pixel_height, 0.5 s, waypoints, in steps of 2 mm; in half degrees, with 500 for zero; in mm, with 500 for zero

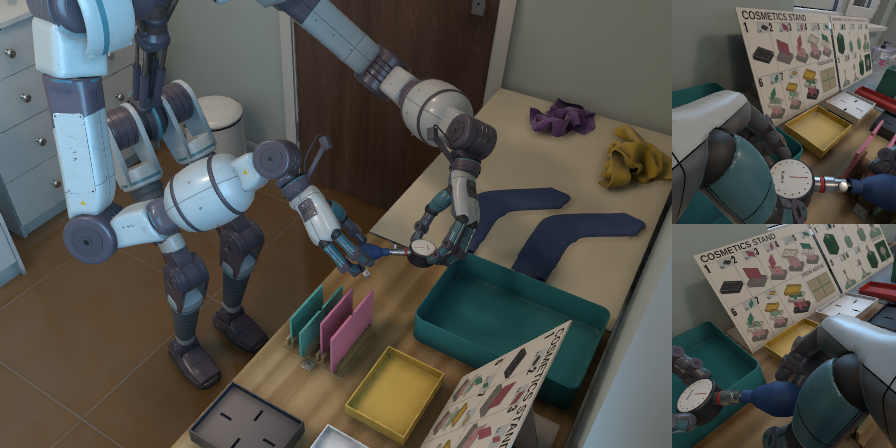R 49 910 975, 68 74 2, 2 0 -100, 54, tips 21 21 153, 34 95 154, 9 95 154. L 188 911 988, -59 76 -29, -42 3 91, 47, tips 24 -23 153, 30 -93 155, 6 -89 154. Camera 1769, 0 65 76, 100 0 0

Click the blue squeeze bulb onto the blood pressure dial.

R359249432500493503465t500516500i500484500m500485500 L427245429500500500485t504462489i499528492m500510497
